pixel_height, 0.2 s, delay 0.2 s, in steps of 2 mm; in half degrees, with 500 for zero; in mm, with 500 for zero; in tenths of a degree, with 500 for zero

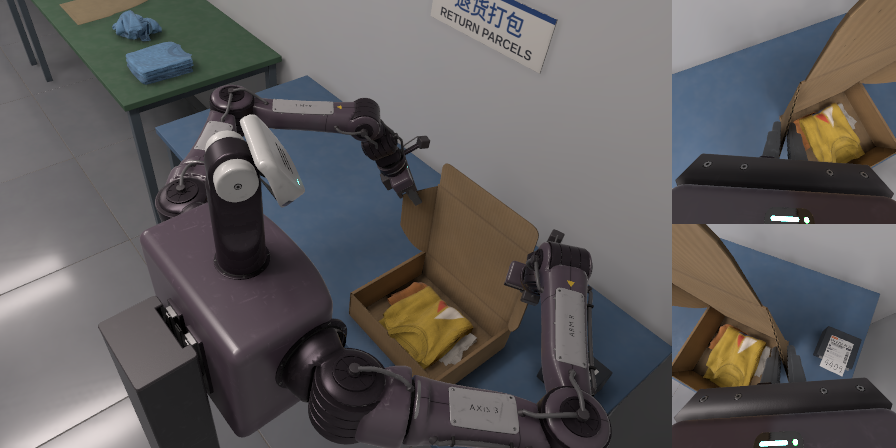R 451 937 770, 21 84 49, 92 0 -40, 9. L 235 937 1058, 52 85 7, 13 0 -99, 9. Base. Camera 2042, 2 70 71, 100 -4 0

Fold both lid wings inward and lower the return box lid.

R524287552500510500501 L416199553500489500491 B500500500
